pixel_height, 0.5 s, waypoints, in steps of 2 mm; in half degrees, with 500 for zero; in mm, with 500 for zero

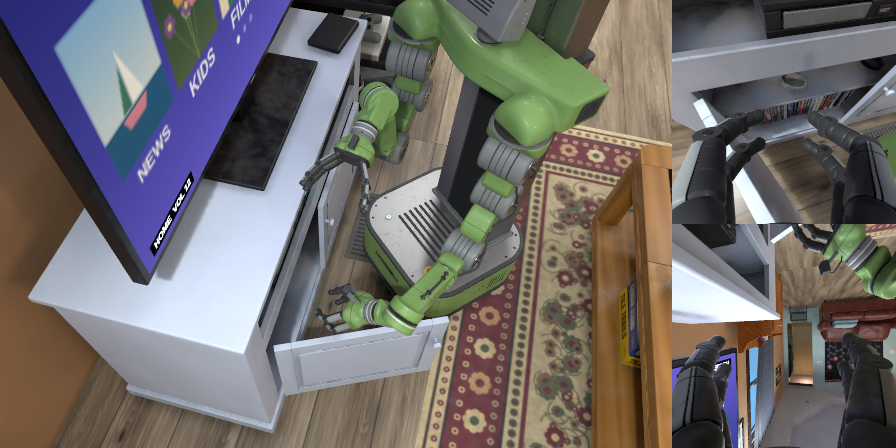R 0 1001 754, -42 34 -84, 90 0 -44, 126, tips 18 -74 147, 18 74 147, -18 74 147, -18 -74 147. L -12 1311 620, -67 63 38, 51 2 86, 47, tips 18 33 147, 18 -30 147, -18 -30 146, -18 30 147. Camera 1821, 0 83 56, 100 0 0

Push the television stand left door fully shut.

R334194410500500499500t500500500m500500500r500500500 L337348262496512489489t500495500i500502500m500501500r500498500
